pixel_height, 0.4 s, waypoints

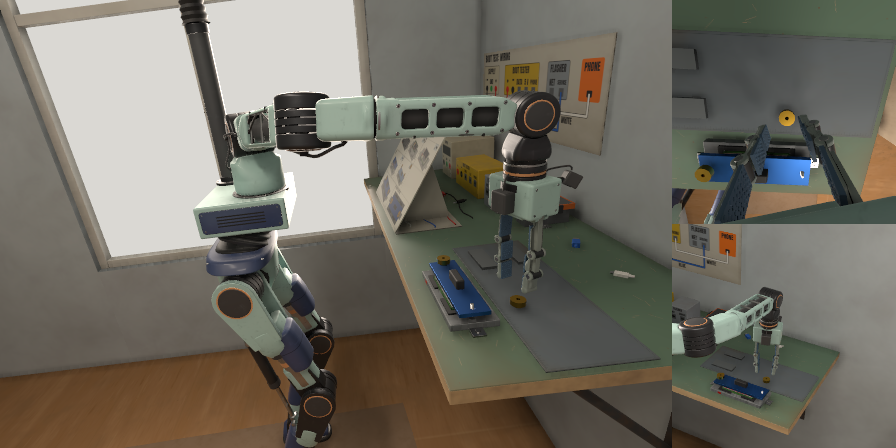R 285 366 600, -1 100 1, 33 1 -94, 46. Base. Camera 436, -4 36 93, 99 12 0

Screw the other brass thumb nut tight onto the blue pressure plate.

R517294028499491499500 B500500500
